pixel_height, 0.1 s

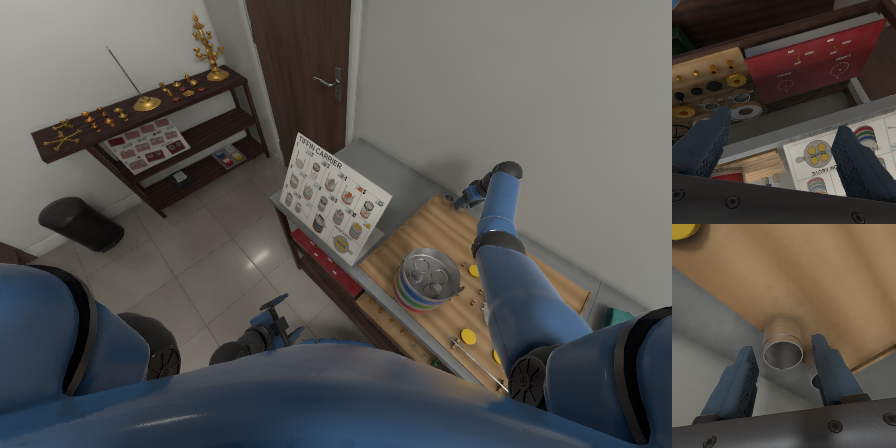R 509 709 554, -4 97 23, -99 0 -15, 51. L -133 699 142, 36 74 57, -47 -38 80, 94. Base. Camera 763, 0 84 55, 100 0 0

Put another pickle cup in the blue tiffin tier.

R462205041500500500500 L290313063 B500500500
